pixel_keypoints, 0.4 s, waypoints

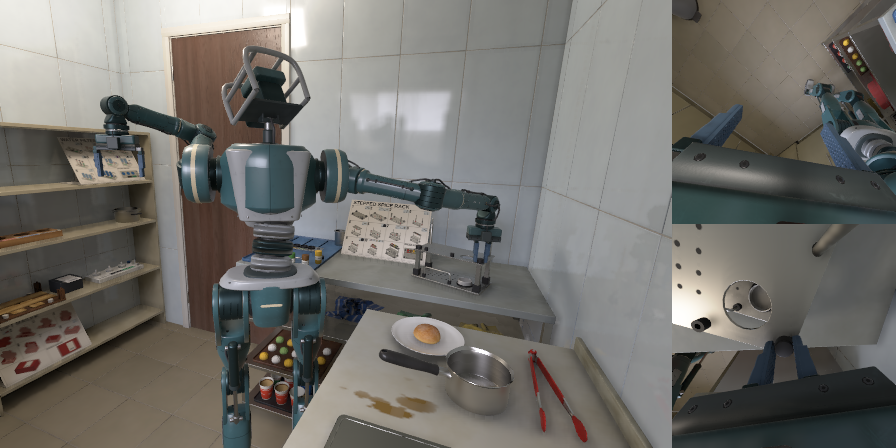R 539 130 1235, -3 98 22, 98 7 -16, 25. L -701 -166 1080, -3 98 22, 98 -1 21, 110. Base. Camera 519, 3 -98 -22

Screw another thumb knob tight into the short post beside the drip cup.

R646504501638548508646552492 L282366500
